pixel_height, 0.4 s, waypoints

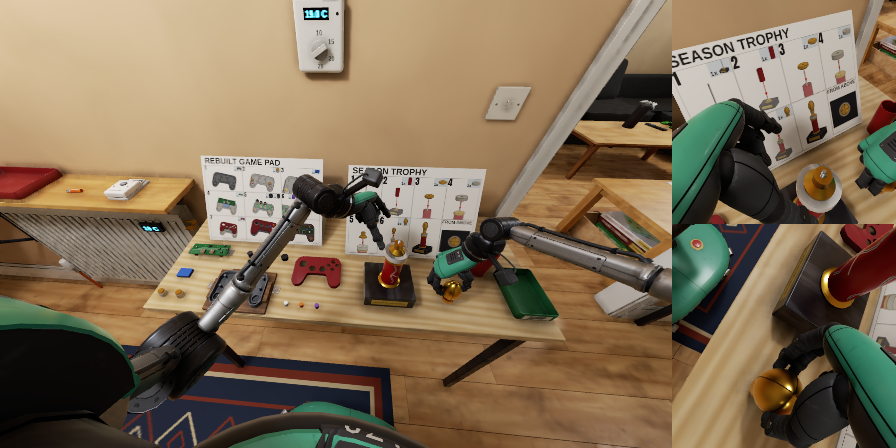R 311 556 315, 35 93 -8, -92 36 16, 40, tips 15 18 124, 24 73 126, 6 73 125, -10 43 56, -22 42 51. L 112 382 378, 57 81 -17, -29 0 -96, 64, tips 15 7 124, 15 -100 125, 6 -43 75, -10 -40 66, -22 -39 60. Base. Camera 627, -1 70 72, 100 1 0

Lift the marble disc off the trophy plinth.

R450288069500500500485t501515498i499492499m501493499r500500500l501499501 L383227245500500500499t500500501i500500500m500499501r500500500l500500500 B500500500
